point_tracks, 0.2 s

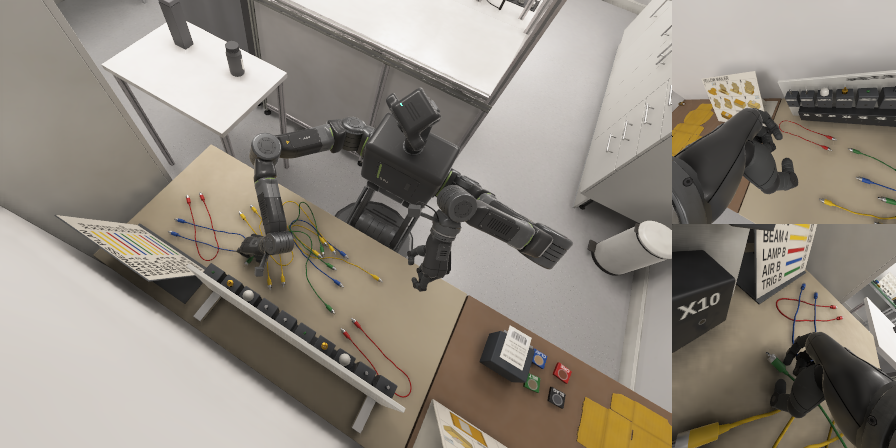R -299 125 1142, -11 48 87, -92 -37 8, 13, tips 18 27 107, 19 66 108, 6 44 70, -10 40 62, -22 40 55. L 197 128 829, -36 42 83, -7 -90 43, 19, tips 17 -23 106, 17 -70 107, 6 -44 74, -10 -40 66, -21 -39 59. Base. Camera 1105, 9 -44 -89
0: (248.4, 243.5, 1.037)
1: (256.7, 259.3, 1.140)
2: (248.5, 255.8, 1.143)
3: (0.018, 0.027, 0.107)
4: (0.019, 0.066, 0.108)
5: (0.006, 0.044, 0.070)
6: (-0.010, 0.040, 0.062)
7: (-0.022, 0.040, 0.055)
10: (438.7, 256.2, 0.730)
11: (408.6, 264.5, 0.838)
12: (411.0, 278.7, 0.821)
13: (0.017, -0.023, 0.106)
14: (0.017, -0.070, 0.107)
15: (0.006, -0.044, 0.074)
16: (-0.010, -0.040, 0.066)
17: (-0.021, -0.039, 0.059)
base: (0.000, 0.000, 0.000)

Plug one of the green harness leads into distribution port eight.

0: (249.3, 241.4, 1.042)
1: (256.4, 259.7, 1.140)
2: (248.1, 256.6, 1.142)
4: (0.018, 0.067, 0.108)
5: (0.006, 0.044, 0.074)
6: (-0.010, 0.040, 0.063)
7: (-0.021, 0.039, 0.058)
10: (438.7, 256.3, 0.730)
11: (408.6, 264.6, 0.838)
12: (411.1, 278.8, 0.821)
14: (0.016, -0.071, 0.107)
